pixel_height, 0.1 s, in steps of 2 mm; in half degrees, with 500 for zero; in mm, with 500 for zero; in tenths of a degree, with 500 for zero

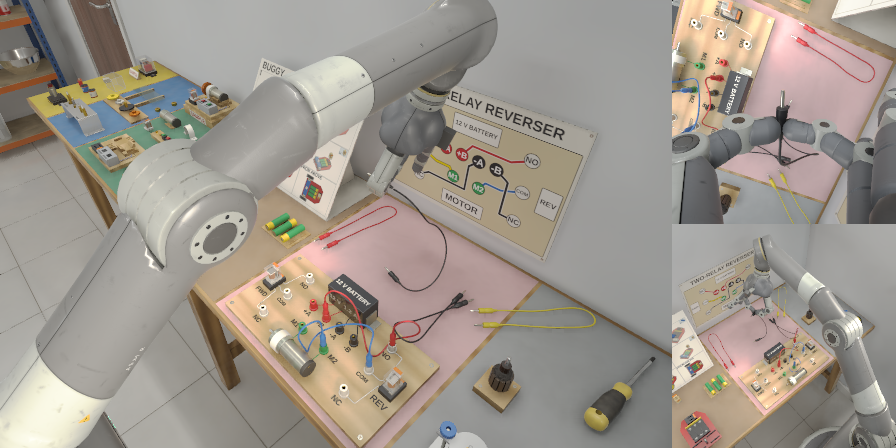R 72 447 620, -27 95 16, 48 -1 87, 1, tips 0 -15 158, 30 103 173, 0 9 160, -30 94 177. Base. Camera 1553, -2 66 75, 100 3 0

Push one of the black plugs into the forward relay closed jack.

R384204531492463480499t500505498i500505496m500491494r500500500 B500500500
